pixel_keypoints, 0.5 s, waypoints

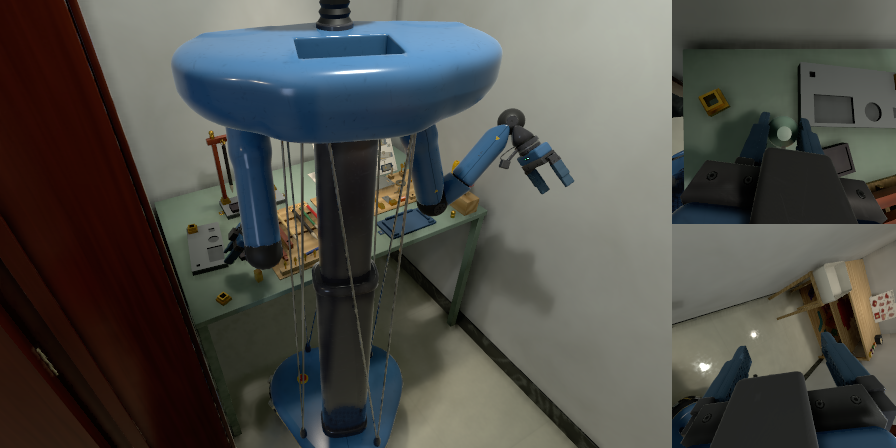R 635 -113 1166, 56 83 -3, 13 -13 -98, 94. L -379 113 1424, -60 68 42, -21 -65 73, 37. Base. Camera 1851, -1 -79 -61

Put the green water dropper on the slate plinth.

R693390500 L392469567378504552380514557 B500500500
